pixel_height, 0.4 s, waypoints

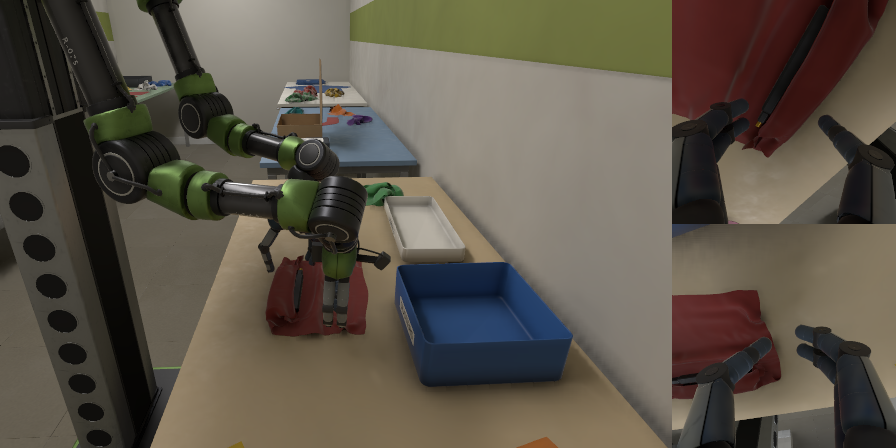R 1 450 632, -4 100 0, -9 -1 -100, 26, tips 0 -22 146, 12 21 147, -12 21 147. L -102 464 844, 0 100 0, -90 0 -43, 77, tips 0 48 146, 12 -46 147, -12 -46 147. Base. Camera 524, 0 40 91, 100 0 0

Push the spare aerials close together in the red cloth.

R346311073500491496501t500500500i500500500 L287273047500544500501t500500500i500500500m500500500 B500500500
